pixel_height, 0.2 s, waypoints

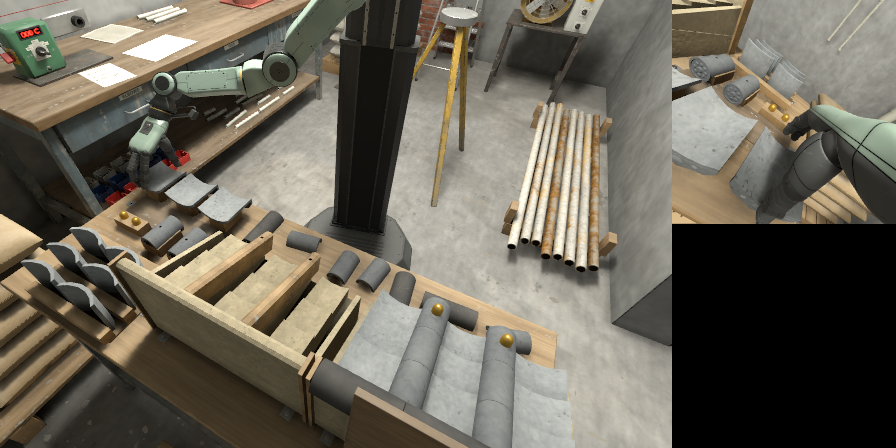R -532 709 888, -4 100 -8, -46 -9 -88, 115, tips 19 -13 147, 30 125 149, 8 126 150, -13 48 80. Base. Camera 788, 2 72 69, 100 -3 0

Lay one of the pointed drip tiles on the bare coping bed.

R159173075500500500500t500500500i500500500r500500501
